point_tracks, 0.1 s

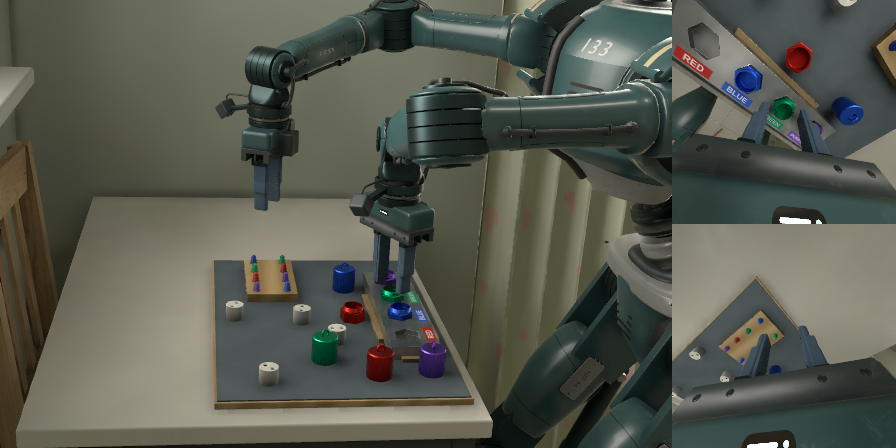R -109 -42 1611, -4 94 34, 32 -31 90, 40. L 82 80 1469, -5 94 34, -59 -30 75, 40. Base. Camera 622, 5 -94 -33
0: (268.0, 123.5, 1.570)
1: (259.1, 202.3, 1.583)
2: (273.5, 191.6, 1.638)
10: (396.9, 199.5, 1.429)
11: (378.2, 270.9, 1.492)
12: (404.6, 285.0, 1.446)
base: (0.000, 0.000, 0.000)

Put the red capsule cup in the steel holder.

0: (267.9, 123.4, 1.570)
1: (259.1, 202.2, 1.583)
2: (273.4, 191.5, 1.637)
10: (389.8, 185.1, 1.414)
11: (373.4, 256.7, 1.482)
12: (395.5, 272.9, 1.427)
